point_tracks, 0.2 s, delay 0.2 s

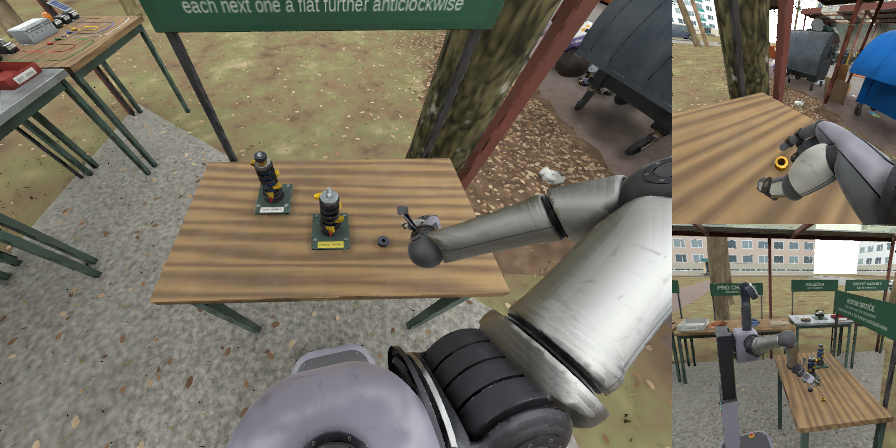R 221 -7 639, -26 -10 96, 92 -33 22, 29, tips 13 10 105, 13 67 106, 5 37 62, -8 34 55. Base. Head -11 57. Camera 627, 0 -55 -83
0: (442.7, 225.0, 0.524)
1: (405.1, 223.3, 0.634)
2: (419.6, 217.8, 0.645)
3: (0.013, 0.010, 0.105)
4: (0.013, 0.067, 0.106)
5: (0.005, 0.037, 0.062)
6: (-0.008, 0.034, 0.055)
base: (0.000, 0.000, 0.000)
head: (-0.192, 0.988)

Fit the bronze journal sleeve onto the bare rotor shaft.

0: (452.6, 239.8, 0.546)
1: (419.8, 232.6, 0.663)
2: (435.1, 230.4, 0.667)
3: (0.013, 0.011, 0.105)
4: (0.013, 0.068, 0.106)
5: (0.005, 0.036, 0.062)
6: (-0.008, 0.034, 0.056)
head: (-0.194, 0.986)
